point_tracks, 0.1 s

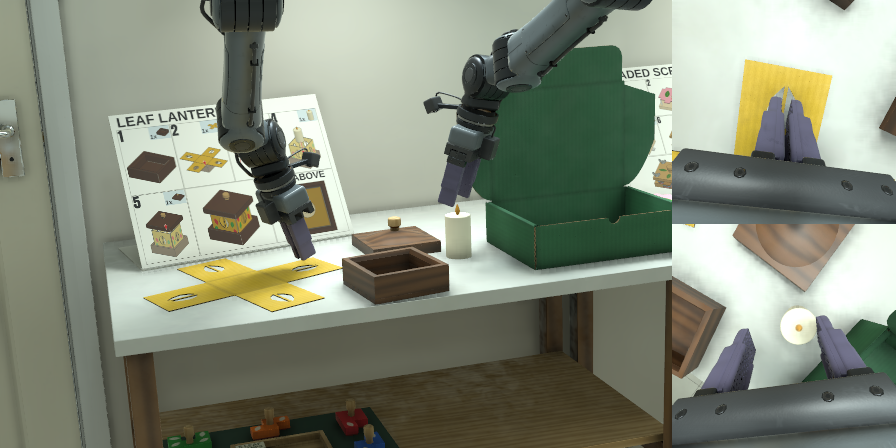R 206 -53 1742, -22 91 36, 46 -23 86, 64. L -56 45 1751, 33 86 40, 56 16 -81, 8. Base. Camera 481, -6 -97 -23
0: (472.8, 126.6, 1.699)
1: (445.5, 197.4, 1.706)
2: (462.9, 187.5, 1.778)
10: (278.3, 188.6, 1.703)
11: (307.0, 250.4, 1.740)
12: (298.3, 247.4, 1.763)
base: (0.000, 0.000, 0.000)

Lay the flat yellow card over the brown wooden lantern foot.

0: (473.6, 125.6, 1.710)
1: (445.4, 195.5, 1.720)
2: (465.2, 185.8, 1.790)
10: (278.3, 188.6, 1.703)
11: (307.1, 250.4, 1.739)
12: (298.1, 247.3, 1.763)
